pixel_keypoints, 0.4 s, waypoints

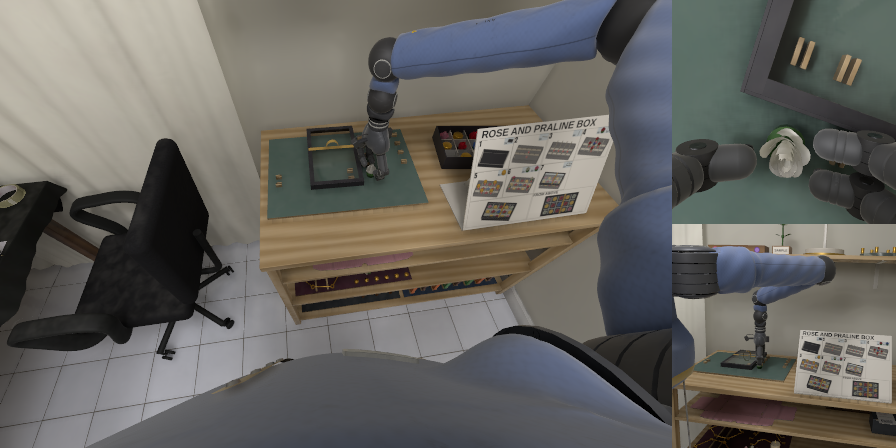R 124 -190 931, 1 55 84, -38 -77 51, 36, tips 0 -30 159, 15 29 161, -15 29 160. Base. Head -6 57. Camera 717, 0 -55 -84

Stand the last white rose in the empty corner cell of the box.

R539375500537423503532411497t500505500i500492500m500493500 B500500500 E501500
